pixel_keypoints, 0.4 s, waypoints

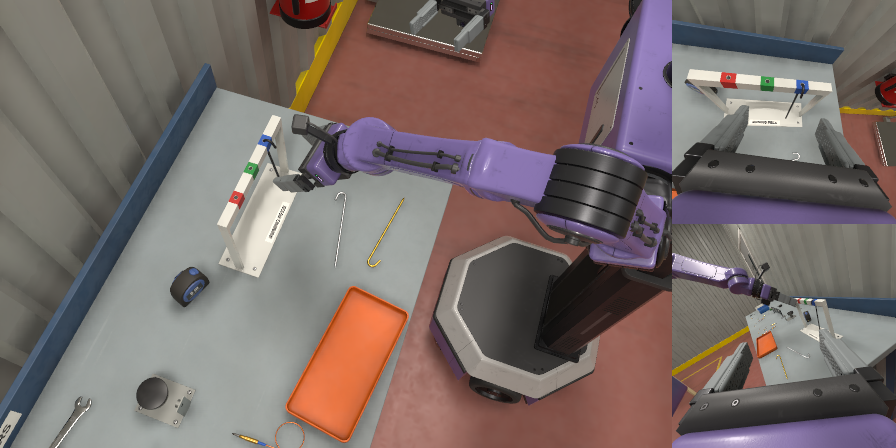R 194 -365 1110, -65 71 -27, -72 -47 51, 94. L -68 -112 1022, -59 1 80, 47 -81 35, 94. Camera 1101, -1 -45 -89

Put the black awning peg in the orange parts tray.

R636160500 L517332493486324495462398487
